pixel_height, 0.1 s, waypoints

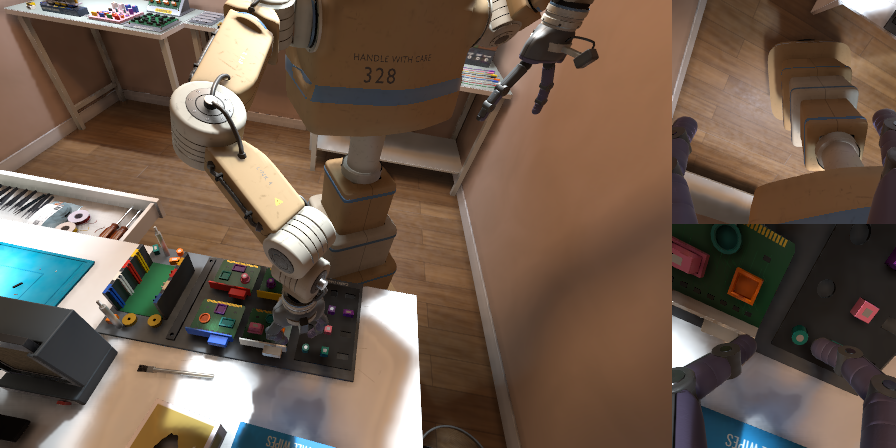R -11 620 266, 0 100 0, 96 0 29, 40, tips 0 -29 146, 0 28 147. L 382 251 588, 0 100 0, -93 0 -38, 126, tips 0 75 146, 0 -74 147. Base. Camera 689, 8 72 69, 99 -11 0

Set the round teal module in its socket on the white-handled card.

R305340055500491500499t500500500i500500500 L511109438500500500500 B501500500
